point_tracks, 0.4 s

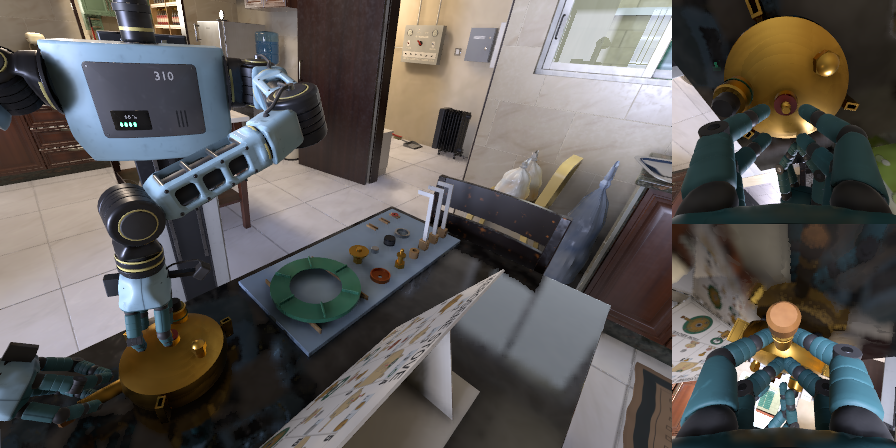R -376 257 479, 66 39 65, -67 -8 73, 15, tips 19 -16 130, 19 14 130, -19 5 131, -19 -5 131. L -303 178 511, -14 87 48, 40 49 -78, 29, tips 19 23 131, 19 -22 131, -19 -23 131, -19 22 131. Base. Camera 1302, 5 -86 -51
0: (-11.1, 383.0, 0.401)
1: (96.4, 392.2, 0.466)
2: (94.2, 381.7, 0.491)
3: (0.019, -0.016, 0.130)
4: (0.019, 0.014, 0.130)
5: (-0.019, 0.005, 0.131)
6: (-0.019, -0.005, 0.131)
10: (143.0, 272.9, 0.454)
11: (153.2, 341.1, 0.492)
12: (155.0, 318.9, 0.530)
13: (0.019, 0.023, 0.131)
14: (0.019, -0.022, 0.131)
15: (-0.019, -0.023, 0.131)
16: (-0.019, 0.022, 0.131)
base: (0.000, 0.000, 0.000)

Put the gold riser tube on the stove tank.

0: (-11.2, 383.0, 0.401)
1: (95.8, 390.0, 0.471)
2: (94.6, 383.9, 0.486)
3: (0.018, -0.004, 0.125)
4: (0.022, -0.008, 0.119)
5: (-0.019, -0.017, 0.119)
6: (-0.019, 0.017, 0.119)
10: (199.1, 236.4, 0.478)
11: (204.6, 306.1, 0.512)
12: (201.5, 285.0, 0.554)
13: (0.019, 0.026, 0.131)
14: (0.019, -0.026, 0.131)
15: (-0.019, -0.026, 0.131)
16: (-0.019, 0.026, 0.131)
